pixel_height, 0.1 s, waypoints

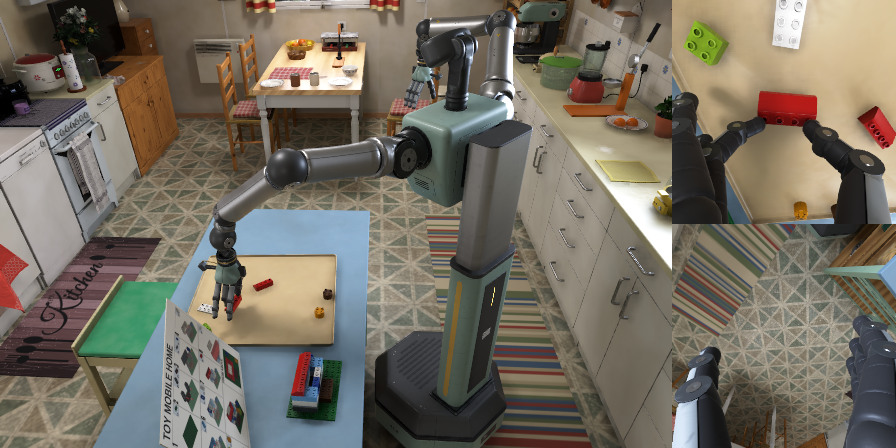R 345 717 1994, 0 100 0, -76 0 -65, 126, tips 0 -75 145, 23 74 147, 0 74 147, -23 74 147. L -353 1033 1132, -1 100 0, 26 0 97, 37, tips 0 28 145, 23 -86 141, 0 -27 146, -23 -82 143. Base. Camera 1112, -2 56 83, 100 3 0

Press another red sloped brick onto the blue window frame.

R421099395500500500500 L253295100501451500485t500489497i500506503m500516495r500502501 B500500500
